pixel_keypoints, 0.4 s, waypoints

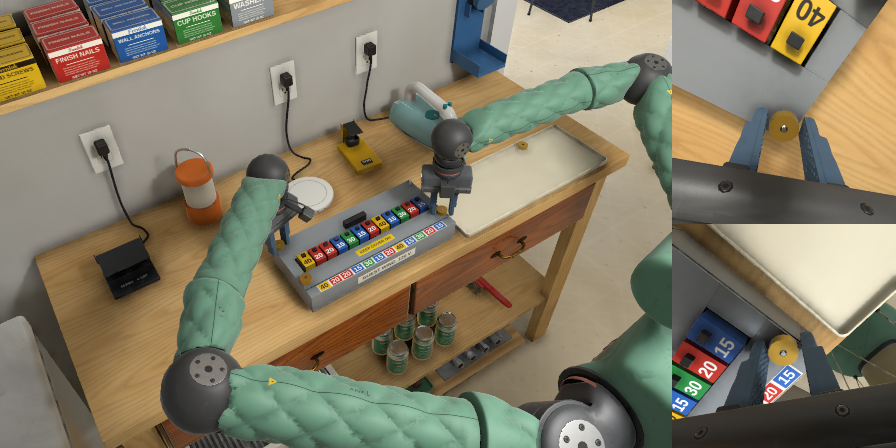R 253 -35 1409, 3 69 72, 100 3 -8, 31. L -131 46 1350, 3 69 72, -64 57 -52, 31. Base. Camera 1066, -3 -69 -72

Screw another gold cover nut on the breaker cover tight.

R609419500599481494610472506 L436472500441537501443521499 B500500500
